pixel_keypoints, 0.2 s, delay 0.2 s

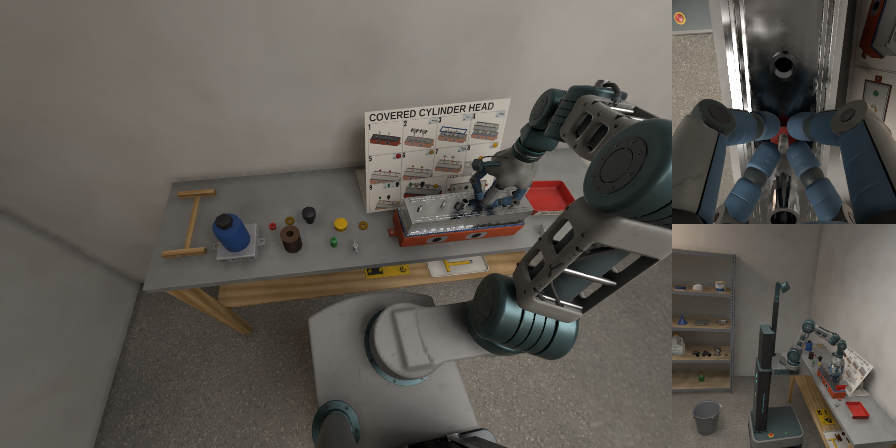R 408 -68 701, -3 54 84, 62 -65 44, 16, tips 0 -18 156, 17 0 156, 0 17 156, -18 0 156. Base. Head -10 58. Camera 696, 0 -53 -85

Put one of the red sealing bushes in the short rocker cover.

R675413500645468497652454503t500495500i505500500m500505500r495500501 B500500500
